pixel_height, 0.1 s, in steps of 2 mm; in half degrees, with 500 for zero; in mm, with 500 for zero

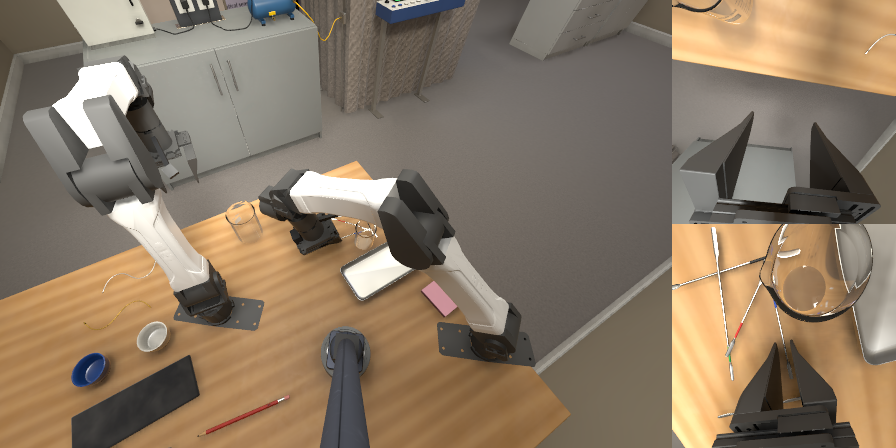R 5 620 375, 24 96 12, 37 2 -93, 17. L -389 501 460, -2 100 1, -90 -1 -45, 75. Camera 1453, 0 83 56, 100 0 0

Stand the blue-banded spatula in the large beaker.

R337236417500500500500 L180183476500500500500
